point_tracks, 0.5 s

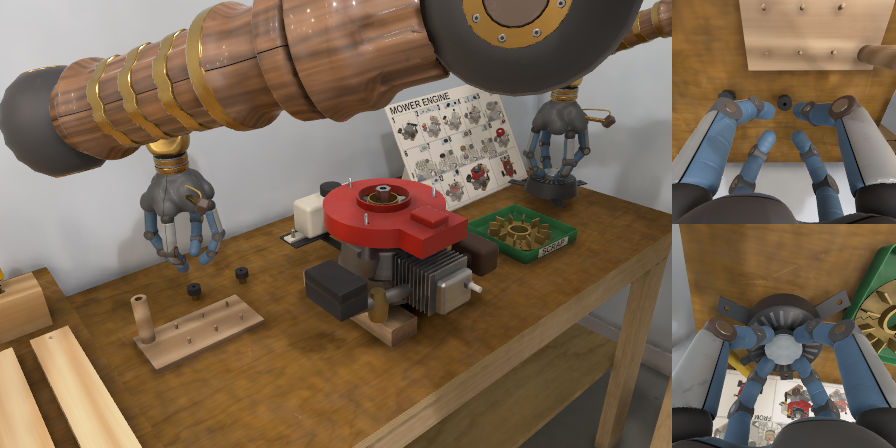R 544 -134 1409, 4 89 45, -100 7 -5, 41, tips 0 -31 177, 30 0 177, 0 30 177, -31 0 177. L -286 62 1092, 4 89 45, -12 45 -88, 40, tips 0 30 179, 29 0 179, 0 -30 179, -29 0 179. Base. Camera 1373, -4 -89 -45
0: (559.0, 122.9, 1.356)
1: (564.3, 168.7, 1.411)
2: (540.3, 170.3, 1.408)
3: (0.000, -0.031, 0.177)
4: (0.030, 0.000, 0.177)
5: (0.000, 0.030, 0.177)
6: (-0.031, 0.000, 0.177)
10: (177.4, 198.5, 1.038)
11: (182.0, 262.9, 1.065)
12: (192.9, 247.5, 1.118)
13: (0.000, 0.030, 0.179)
14: (0.029, 0.000, 0.179)
15: (0.000, -0.030, 0.179)
16: (-0.029, 0.000, 0.179)
base: (0.000, 0.000, 0.000)

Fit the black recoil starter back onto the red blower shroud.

0: (557.3, 118.2, 1.342)
1: (559.8, 164.9, 1.397)
2: (541.4, 166.1, 1.395)
3: (0.000, -0.008, 0.164)
4: (-0.002, -0.002, 0.157)
5: (0.001, -0.002, 0.157)
6: (0.002, 0.000, 0.157)
10: (178.9, 207.0, 1.045)
11: (183.5, 270.7, 1.072)
12: (194.3, 255.0, 1.125)
13: (0.000, 0.029, 0.179)
16: (-0.030, 0.000, 0.179)
